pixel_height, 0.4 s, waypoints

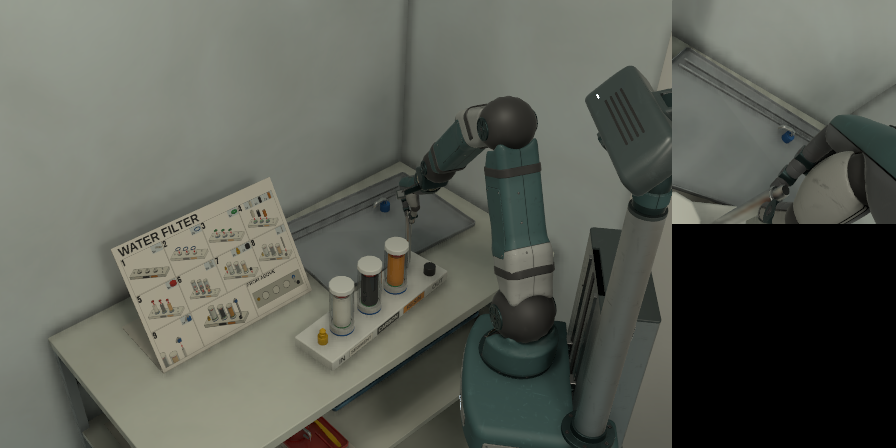R 164 1189 1587, 1 100 -2, -29 2 96, 2, tips 16 34 124, 17 58 125, 6 45 63. Base. Camera 1378, -1 61 79, 100 1 0

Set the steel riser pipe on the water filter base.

R409216186500500500498t504526489i504473487m500500500 B500500500
